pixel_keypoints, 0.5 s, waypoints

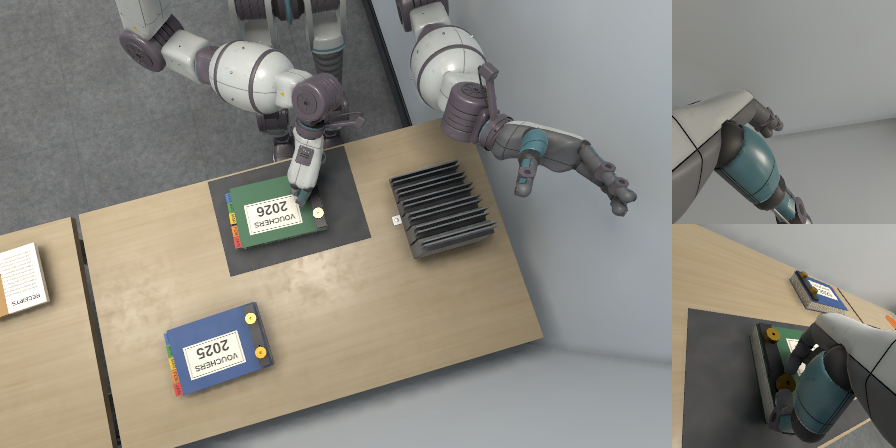R -66 -100 1185, -3 22 98, -35 91 -22, 12, tips 24 35 132, 26 81 134, 8 54 91. L 336 -45 688, -6 71 -71, -99 -10 -1, 119, tips 21 14 152, 30 -130 154, 6 -130 154. Base. Camera 1189, 1 -19 -98

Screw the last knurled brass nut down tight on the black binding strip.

R469415499467430499478447499t500499501i500502501m500500502 L712377500685445500781459500t500500500
